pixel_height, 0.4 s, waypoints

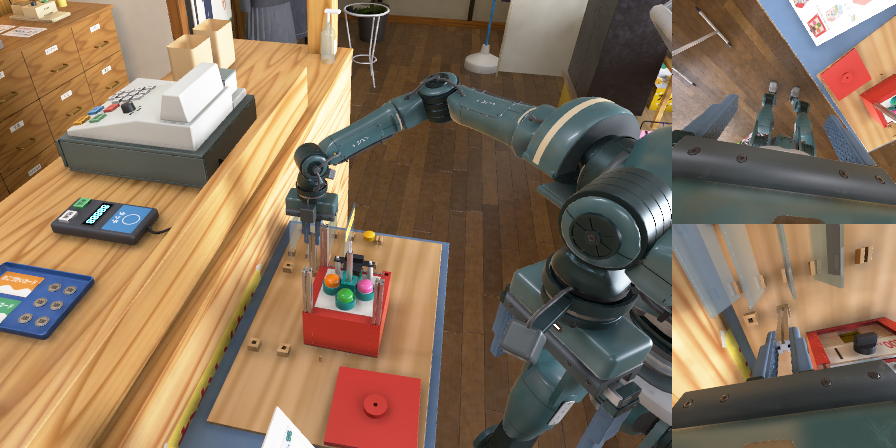R -49 753 926, 0 100 -1, 98 0 -22, 15. L 205 428 296, 0 100 0, -42 0 91, 110. Base. Camera 876, 0 61 79, 100 -1 0

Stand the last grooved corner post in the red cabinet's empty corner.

R316217188500500500485 B500500500
